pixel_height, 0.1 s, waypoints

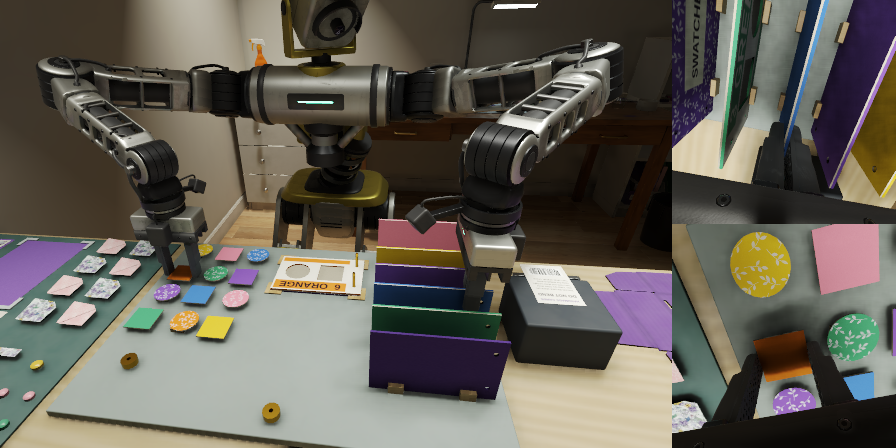R -295 417 577, 0 100 0, 99 0 -13, 43. L 177 354 406, 0 100 1, 14 -1 99, 3. Base. Camera 445, -1 49 87, 100 2 0

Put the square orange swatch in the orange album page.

R181265034500500500493 L471291103500500500497 B500500500
